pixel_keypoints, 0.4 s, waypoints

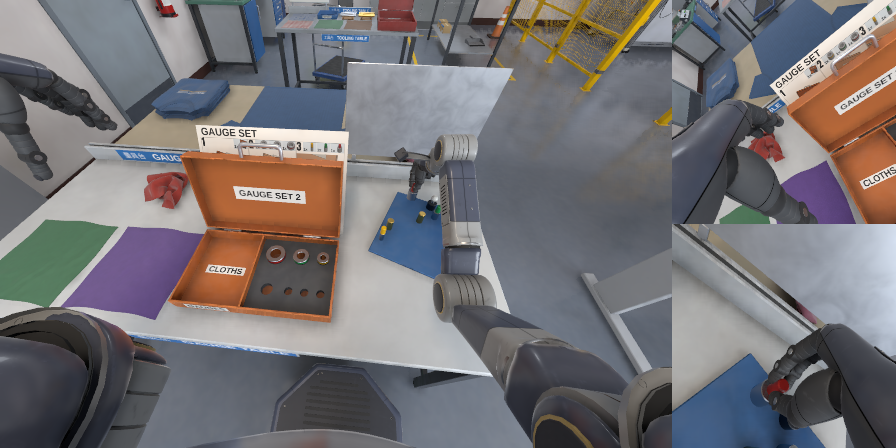R 246 -119 727, 0 61 79, 10 -79 61, 6, tips 15 35 124, 25 55 126, 7 56 125, -10 42 56, -22 42 51. L -367 -113 331, 0 61 79, -9 79 -61, 96, tips 15 12 123, 21 -106 124, 4 -106 125, -13 -107 122, -28 -104 102. Base. Head 5 52. Camera 606, 0 -61 -79

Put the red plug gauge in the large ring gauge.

R590400392578456409577449403t503517494i497490496m500492496r500502499l501500500 L142223499206419499270348499
